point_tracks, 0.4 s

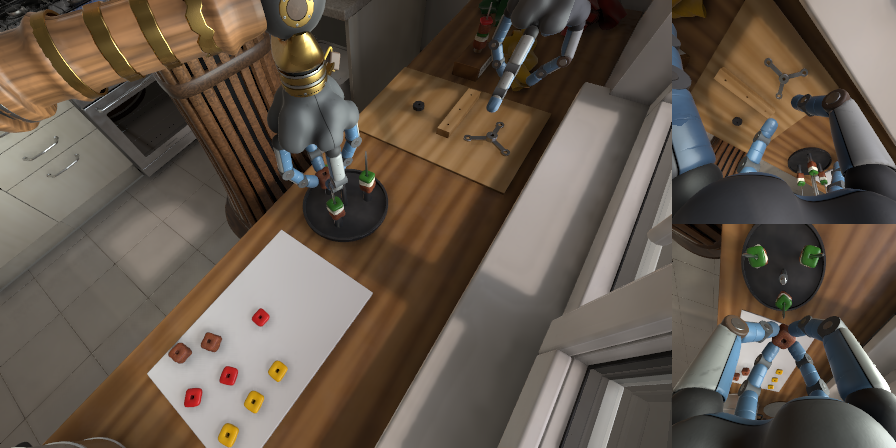R -20 -91 550, 11 51 86, 47 73 -49, 26, tips 0 -23 178, 22 0 177, 0 22 178, -24 0 177. L 391 -323 653, 11 51 85, 79 47 -38, 36, tips 0 28 179, 146 0 157, 0 -28 179, -146 0 157. Camera 637, -11 -50 -86
0: (312.2, 119.1, 0.447)
1: (318.1, 164.2, 0.561)
2: (329.7, 180.7, 0.539)
3: (0.000, -0.023, 0.178)
4: (0.022, 0.000, 0.177)
5: (0.000, 0.022, 0.178)
6: (-0.024, 0.000, 0.177)
10: (544.5, 9.9, 0.550)
11: (531.5, 75.7, 0.642)
12: (504.6, 68.2, 0.664)
13: (0.000, 0.028, 0.179)
14: (0.146, 0.000, 0.157)
15: (0.000, -0.028, 0.179)
16: (-0.146, 0.000, 0.157)

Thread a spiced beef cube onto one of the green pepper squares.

0: (314.2, 117.2, 0.453)
1: (321.4, 164.7, 0.564)
2: (329.3, 175.7, 0.548)
3: (0.000, -0.017, 0.175)
4: (0.015, 0.000, 0.174)
5: (-0.001, 0.013, 0.173)
6: (-0.015, 0.000, 0.174)
10: (544.5, 9.9, 0.550)
11: (531.5, 75.7, 0.642)
12: (504.7, 68.3, 0.664)
